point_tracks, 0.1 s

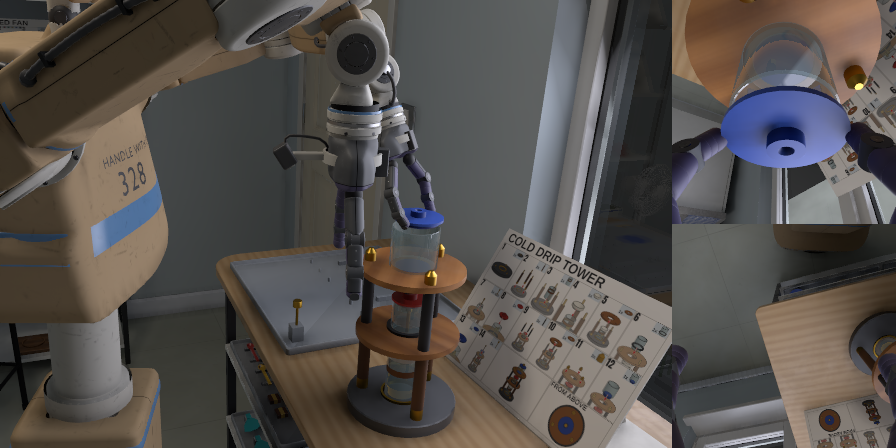R 12 41 732, -5 94 33, -10 -33 94, 126, tips 0 -74 146, 0 74 147. L 134 -19 1040, 31 95 8, 55 -25 80, 80, tips 0 50 146, 0 -47 146. Base. Camera 687, 5 -94 -33
0: (350.6, 158.0, 0.693)
1: (352.6, 284.5, 0.663)
2: (338.3, 236.5, 0.800)
3: (0.000, -0.074, 0.146)
4: (0.000, 0.074, 0.147)
10: (393.3, 142.9, 1.031)
11: (428.1, 205.0, 1.080)
12: (401.4, 219.1, 1.000)
13: (0.000, 0.050, 0.146)
14: (0.000, -0.047, 0.146)
base: (0.000, 0.000, 0.000)

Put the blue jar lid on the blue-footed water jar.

0: (350.9, 158.2, 0.692)
1: (352.9, 284.7, 0.663)
2: (338.6, 236.6, 0.800)
10: (393.0, 144.2, 1.032)
11: (426.0, 207.2, 1.076)
12: (403.2, 219.3, 1.007)
13: (0.000, 0.038, 0.145)
14: (0.000, -0.028, 0.145)
